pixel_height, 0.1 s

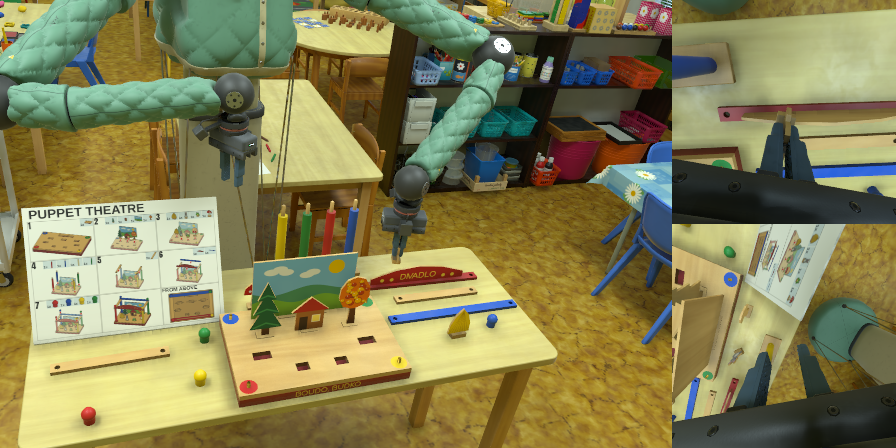R -169 688 1267, 0 100 -1, -80 0 60, 32. L 267 898 1339, 0 100 0, 100 0 3, 5. Camera 1006, 6 53 85, 99 -11 0

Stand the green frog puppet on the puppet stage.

R231177318 L401259121500521499495
